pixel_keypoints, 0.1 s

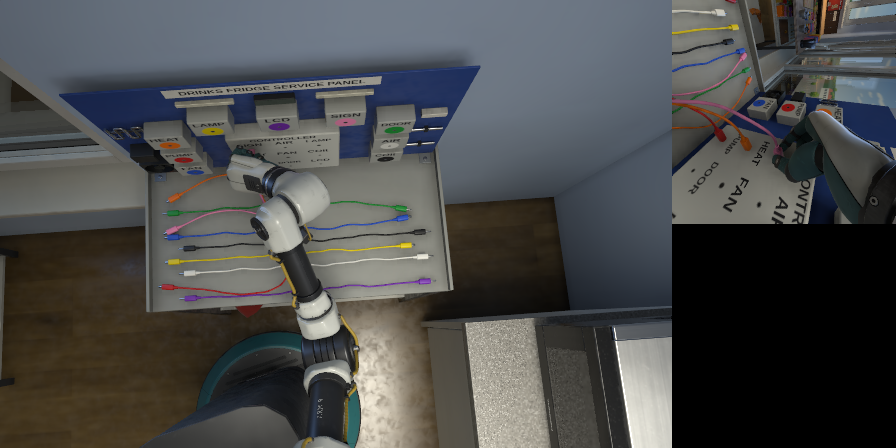R -168 -132 1086, -7 -60 79, -99 16 4, 0, tips 18 37 123, 16 58 125, 7 45 63, -10 43 56, -22 42 51. Base. Camera 1270, 0 -18 -98

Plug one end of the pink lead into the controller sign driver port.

R411452501420400501411402501t502533483i507466481m500500500r500500500l501499500 B500500500
